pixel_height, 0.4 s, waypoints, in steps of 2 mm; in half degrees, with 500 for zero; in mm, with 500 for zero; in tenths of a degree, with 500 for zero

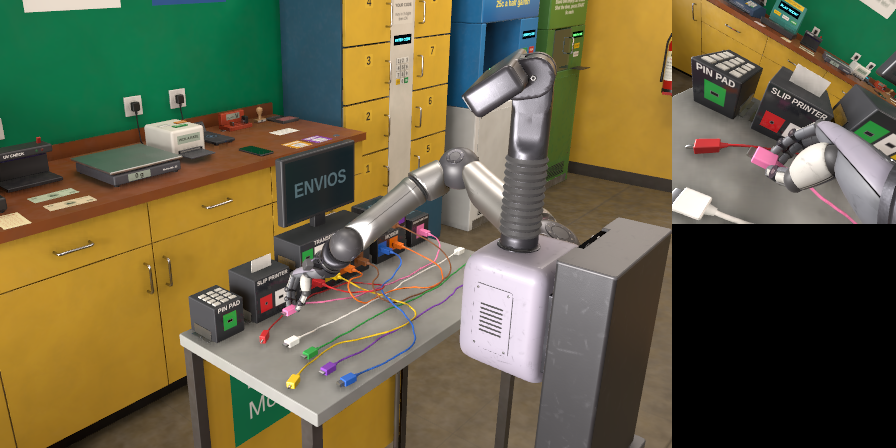R -101 715 1343, -29 93 -21, -58 1 81, 10, tips 12 26 104, 21 51 105, 5 47 105, -8 34 50. Base. Camera 1617, 0 36 93, 100 1 0

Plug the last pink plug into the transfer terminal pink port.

R298293463501510500490t502517494i498489497m499492496r500501497 B500500500
